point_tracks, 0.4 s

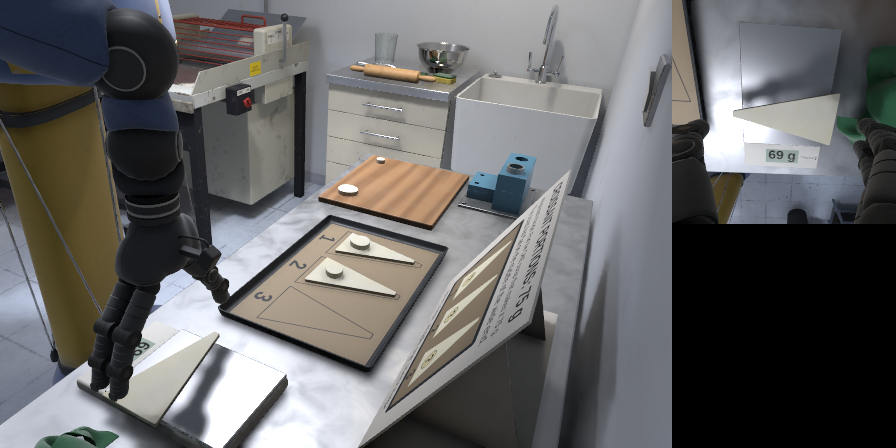R -219 147 685, -4 88 47, -46 40 -79, 152, tips 0 -103 170, 15 101 172, -15 101 172. Camera 549, 4 -88 -47
0: (159.7, 256.5, 0.628)
1: (212.5, 299.9, 0.753)
2: (118.5, 374.3, 0.617)
3: (0.000, -0.103, 0.170)
4: (0.015, 0.101, 0.172)
5: (-0.015, 0.101, 0.172)

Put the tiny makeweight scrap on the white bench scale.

0: (196.1, 229.2, 0.688)
1: (239.0, 273.9, 0.812)
2: (159.8, 335.6, 0.677)
3: (0.000, -0.086, 0.176)
4: (0.015, 0.084, 0.178)
5: (-0.015, 0.084, 0.178)
